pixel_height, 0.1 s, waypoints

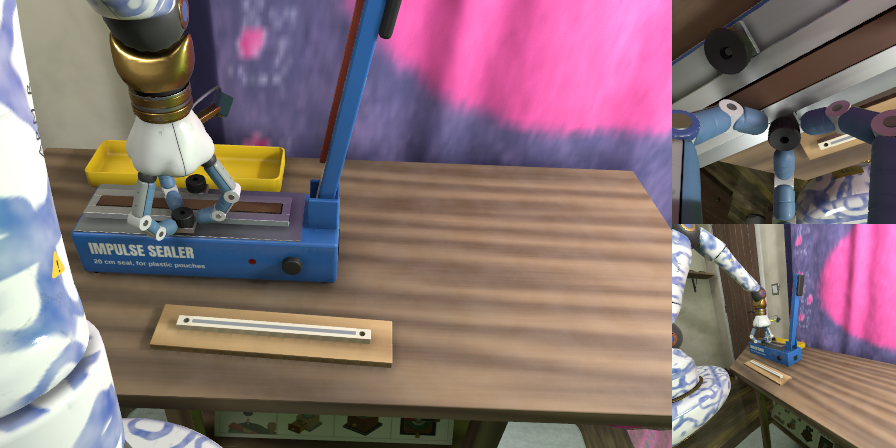R -166 442 518, 0 100 0, 50 0 -86, 30, tips 0 -23 133, 20 12 132, -19 11 132. Base. Camera 527, 2 65 76, 100 -3 0

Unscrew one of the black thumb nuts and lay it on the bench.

R183221083500528500496t500503500i498499500m502499500 B500500500
